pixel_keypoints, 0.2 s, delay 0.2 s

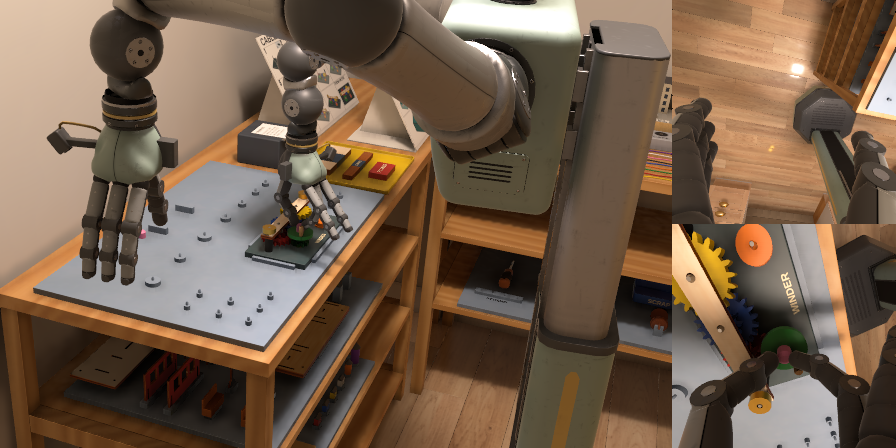R -69 -6 1692, -3 91 41, 82 26 -51, 8, tips 0 -14 143, 23 95 136, 0 12 144, -23 96 135. L -238 18 1040, -6 90 43, 21 -41 89, 126, tips 0 76 145, 23 -74 147, 0 -74 147, -23 -74 147. Base. Camera 806, 6 -90 -43

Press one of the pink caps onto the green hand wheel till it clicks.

R465409502457493502471500501t500500500i500500500m500503501r500501500 L296380500324485500273563500 B500500500
